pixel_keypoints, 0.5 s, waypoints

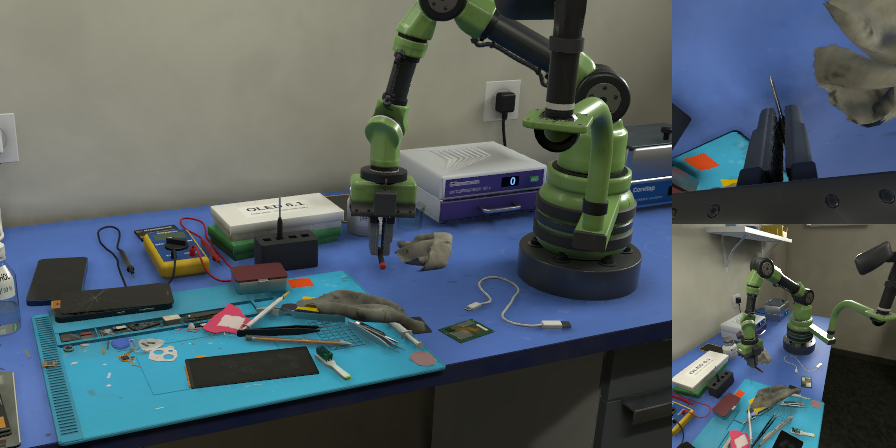R 66 31 1349, -4 96 28, 100 3 5, 7. Camera 529, 2 -94 -34

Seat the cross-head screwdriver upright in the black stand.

R551394494538508494551510494
